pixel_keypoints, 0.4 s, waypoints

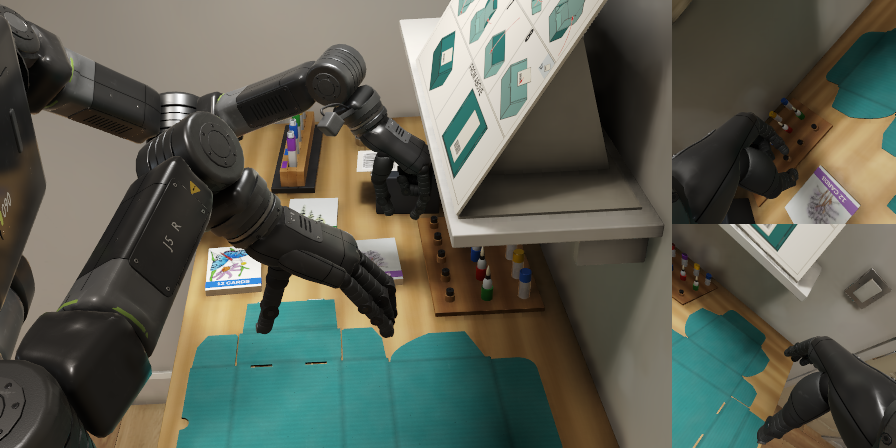R -13 93 868, 5 84 54, 99 -9 5, 96, tips 15 -12 123, 21 106 124, 4 106 125, -13 107 122, -28 104 102. L 98 -22 1285, 1 84 53, -97 -13 22, 12, tips 15 -28 124, 16 -66 126, 6 -44 74, -10 -40 66, -22 -39 60. Base. Camera 807, -5 -84 -54

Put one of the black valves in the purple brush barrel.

R479487499429647499544630499 L595445470604551469622545472t500499500i500500500m500500500l501500500 B500500500
